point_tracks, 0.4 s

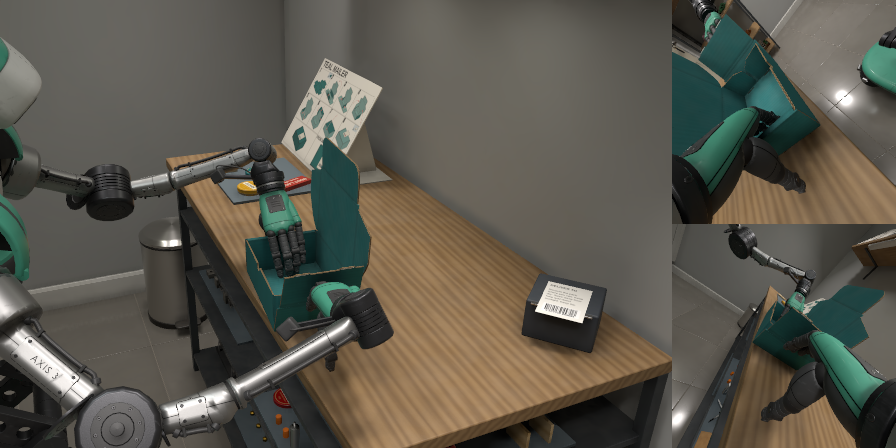R -23 176 1090, -12 66 75, -26 -75 62, 96, tips 15 -12 123, 21 102 126, 4 107 126, -13 107 121, -28 104 102. L -123 70 1403, 6 86 51, -30 -47 83, 95, tips 15 7 124, 21 -101 125, 4 -105 125, -12 -102 122, -28 -101 104. Base. Camera 1452, 1 -91 -42
0: (328.8, 288.3, 1.000)
1: (329.5, 362.5, 1.054)
2: (312.2, 302.1, 1.125)
3: (0.015, -0.012, 0.123)
4: (0.021, 0.102, 0.126)
5: (0.004, 0.107, 0.126)
6: (-0.013, 0.107, 0.121)
7: (-0.028, 0.104, 0.102)
10: (269.7, 206.6, 1.342)
11: (270.0, 243.0, 1.451)
12: (282.5, 271.1, 1.355)
13: (0.015, 0.007, 0.124)
14: (0.021, -0.101, 0.125)
15: (0.004, -0.105, 0.125)
16: (-0.012, -0.102, 0.122)
17: (-0.028, -0.101, 0.104)
base: (0.000, 0.000, 0.000)

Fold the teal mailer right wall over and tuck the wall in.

0: (332.5, 278.1, 1.000)
1: (327.7, 339.6, 1.075)
2: (314.9, 287.2, 1.123)
3: (0.015, 0.006, 0.124)
4: (0.021, 0.093, 0.125)
5: (0.004, 0.095, 0.125)
6: (-0.013, 0.095, 0.121)
7: (-0.028, 0.096, 0.106)
10: (270.8, 213.4, 1.345)
11: (269.9, 247.3, 1.456)
12: (282.3, 277.6, 1.362)
13: (0.015, 0.008, 0.124)
14: (0.020, -0.101, 0.126)
15: (0.005, -0.108, 0.127)
17: (-0.028, -0.102, 0.104)
